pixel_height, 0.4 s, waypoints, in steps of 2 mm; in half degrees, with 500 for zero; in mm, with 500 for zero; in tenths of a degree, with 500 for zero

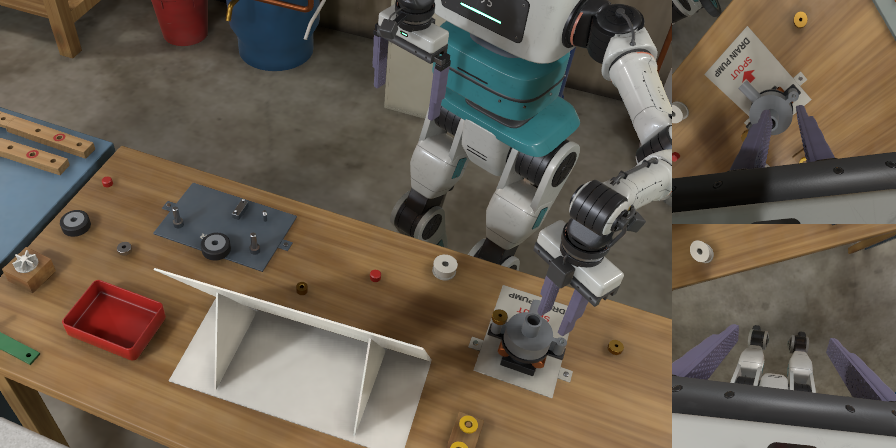R 142 909 1154, 0 100 0, -71 0 70, 128. L 364 1002 702, 0 100 0, 55 0 -84, 36. Base. Camera 2002, 0 74 67, 100 -1 0

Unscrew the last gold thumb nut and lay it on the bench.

R405095546 L524306500500604500500 B500500500
